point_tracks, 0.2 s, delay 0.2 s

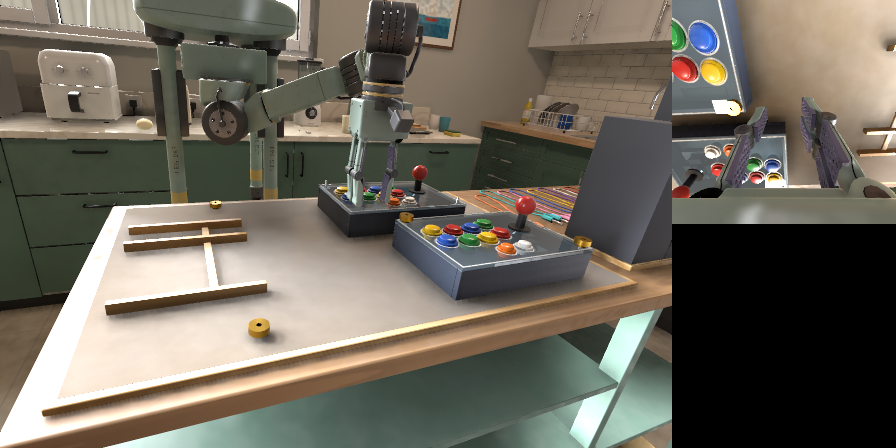R 59 -54 615, -8 92 38, -94 5 -32, 43. Base. Camera 305, 8 -92 -38
0: (378.8, 117.7, 0.570)
1: (386.6, 190.5, 0.625)
2: (352.5, 191.3, 0.605)
base: (0.000, 0.000, 0.000)

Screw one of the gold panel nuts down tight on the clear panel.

0: (343.2, 137.6, 0.487)
1: (351.3, 216.5, 0.552)
2: (319.9, 225.1, 0.511)
